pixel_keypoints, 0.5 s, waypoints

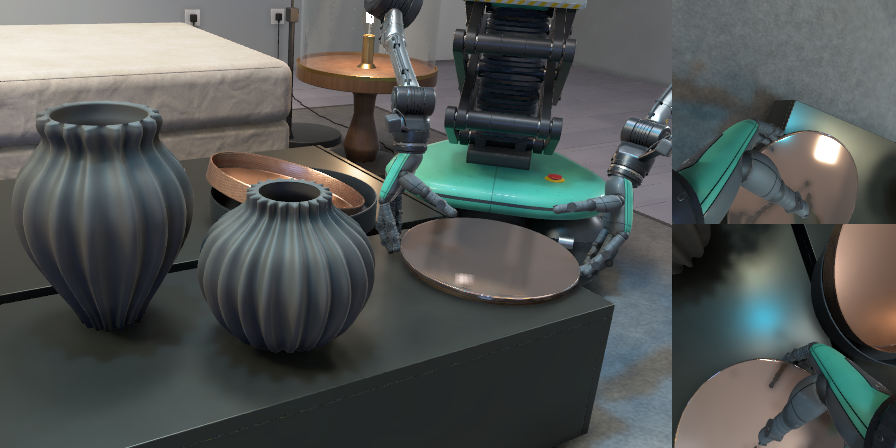R 148 9 1314, 52 85 -6, -76 49 43, 96, tips 15 -15 122, 22 101 126, 3 121 123, -12 106 122, -28 104 102. L 406 27 1283, -90 44 -5, -44 -90 -6, 96, tips 15 12 123, 21 -106 124, 4 -105 126, -12 -106 122, -28 -104 102. Camera 810, 5 -93 -37

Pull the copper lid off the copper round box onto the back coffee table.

R541423505605481503554533503t500500501i497490503m503512495r501495501 L803477498727474498754567498t500500500m499509502r500500501
